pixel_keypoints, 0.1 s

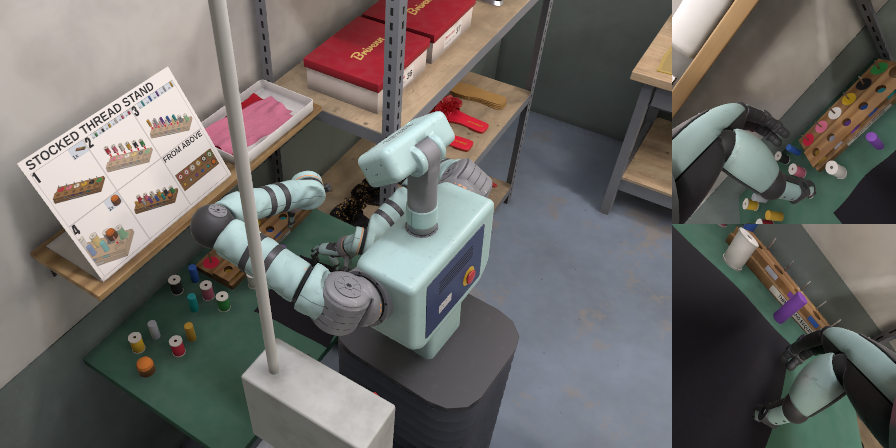R -33 124 2036, -11 64 76, -83 -48 29, 53, tips 12 7 105, 17 73 105, 3 72 105. L -145 -14 1776, -5 67 75, 80 47 -37, 54, tips 13 -6 105, 18 -73 105, 3 -73 106. Base. Camera 1544, -2 -71 -71

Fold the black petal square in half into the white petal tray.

R496517507500563508483547507t495502500i500500500m500500500 L446454510458512508435491510t500500500i500500500m500500500 B500500500
